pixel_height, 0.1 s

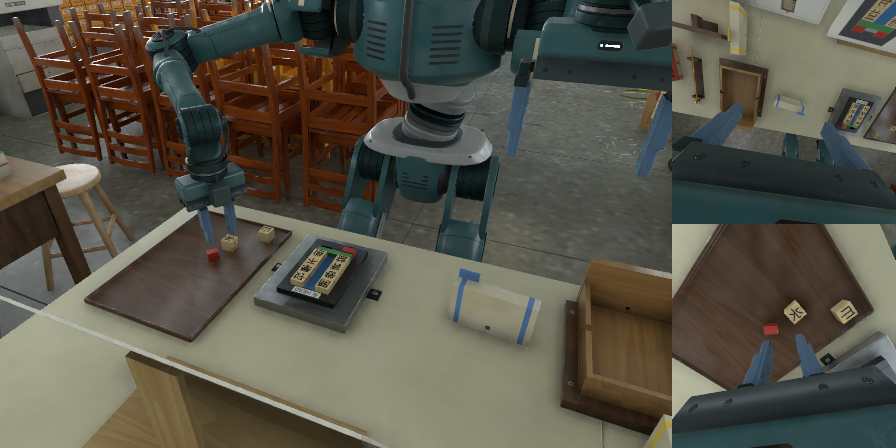R -225 469 705, 0 100 0, 81 0 58, 33. L 240 191 424, 0 100 0, -91 0 42, 110. Base. Camera 538, -1 54 84, 100 2 0

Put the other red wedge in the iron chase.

R210235059500516500500 L575151347
